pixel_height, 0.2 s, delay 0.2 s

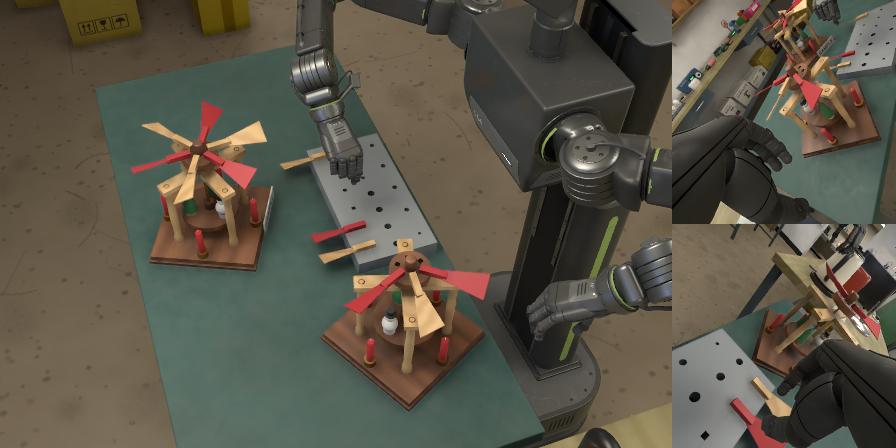R 10 1079 1061, 2 100 -2, 47 -3 -88, 12, tips 13 22 104, 12 57 105, 5 36 62, -8 34 55, -18 33 50. L 307 971 650, 0 100 0, 96 0 -28, 36, tips 12 -15 104, 18 -63 105, 3 -64 105, -10 -64 102, -23 -66 92. Base. Camera 1233, -1 75 66, 100 1 0

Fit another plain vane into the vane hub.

R334152108503511501501t500500500i500499500m500500500r500500500l499500499 L559323263500500500501t500500500i500500500m500500500r500499500 B500500500
